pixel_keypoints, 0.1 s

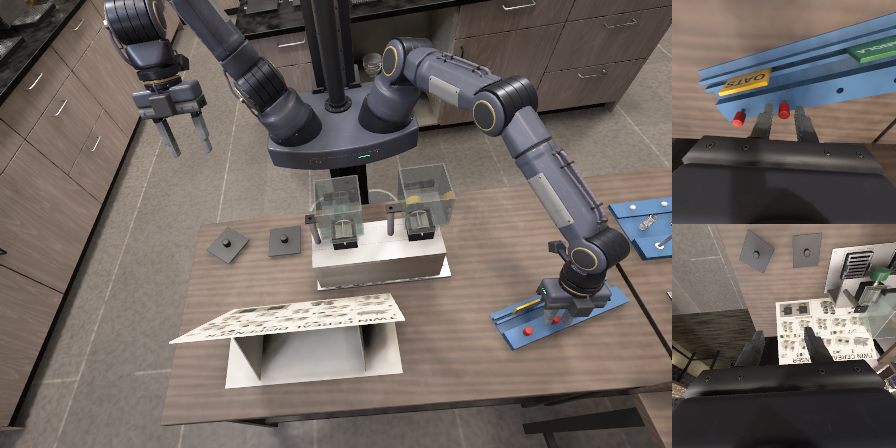R -293 -153 668, 14 80 58, 99 -12 -7, 56. L 491 211 733, 12 74 66, 99 -6 -11, 30. Base. Camera 832, -13 -55 -83

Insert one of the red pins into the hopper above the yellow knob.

L738590499723639502713639497 B500500500
